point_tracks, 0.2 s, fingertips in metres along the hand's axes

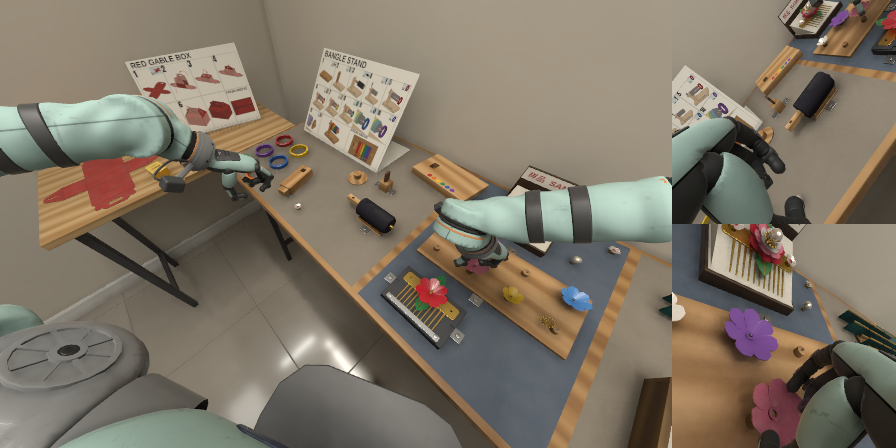R 314 93 505, 6 61 79, 100 -2 -6, 24, tips 13 13 91, 13 64 92, 5 37 57. L -170 -61 470, 6 62 78, -86 43 -28, 15, tips 14 -20 90, 14 -58 92, 5 -37 62. Base. Camera 1315, -6 -61 -79
0: (502.4, 233.6, 0.410)
1: (464.0, 264.2, 0.506)
2: (484.4, 264.0, 0.504)
3 thumb: (0.013, 0.013, 0.091)
4 index: (0.013, 0.064, 0.092)
5 middle: (0.005, 0.037, 0.057)
10: (229.3, 142.3, 0.377)
11: (245.9, 197.2, 0.466)
12: (261.8, 190.6, 0.475)
13 thumb: (0.014, -0.020, 0.090)
14 index: (0.014, -0.058, 0.092)
15 middle: (0.005, -0.037, 0.062)
base: (0.000, 0.000, 0.000)

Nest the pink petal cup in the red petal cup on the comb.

0: (507.5, 226.8, 0.389)
1: (467.1, 260.1, 0.485)
2: (487.1, 260.2, 0.482)
3 thumb: (0.013, 0.015, 0.090)
4 index: (0.013, 0.062, 0.091)
5 middle: (0.005, 0.037, 0.058)
10: (229.3, 142.4, 0.376)
11: (245.8, 197.2, 0.465)
12: (261.7, 190.6, 0.475)
